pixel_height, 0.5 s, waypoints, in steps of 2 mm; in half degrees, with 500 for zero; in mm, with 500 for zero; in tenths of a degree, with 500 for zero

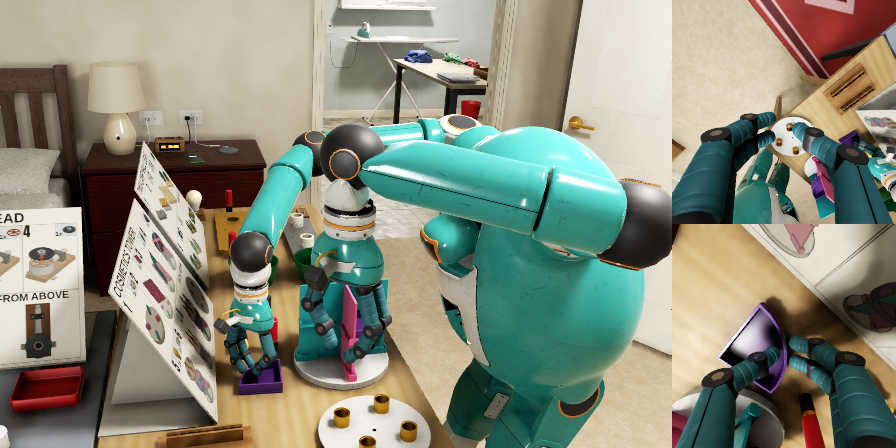R -134 698 1029, -1 100 0, -80 0 60, 9, tips 0 -13 143, 12 14 145, -12 13 145. L 22 424 681, -1 100 1, -85 -1 53, 18, tips 0 18 146, 12 -17 146, -12 -17 146. Base. Camera 1524, 1 37 93, 100 -3 0

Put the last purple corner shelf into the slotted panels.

R251368410500499501499t500500502i500498501m500499501 L342341550500500500501t500501499i500500500m500500500 B500500500
